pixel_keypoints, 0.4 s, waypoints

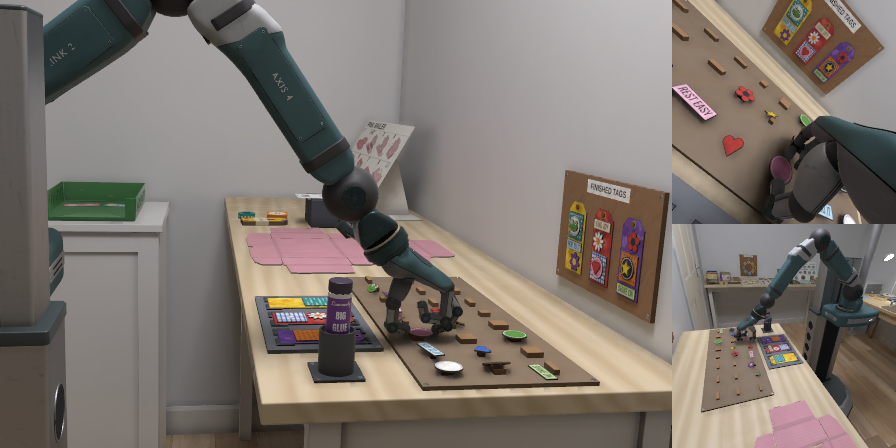R 123 162 1083, -3 99 17, 99 1 14, 18, tips 17 23 107, 17 68 108, 6 44 70. Base. Camera 343, 4 -98 -17

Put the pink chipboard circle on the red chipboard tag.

R588540499572663499595662499t500501499i500497499m500500497 B500500500
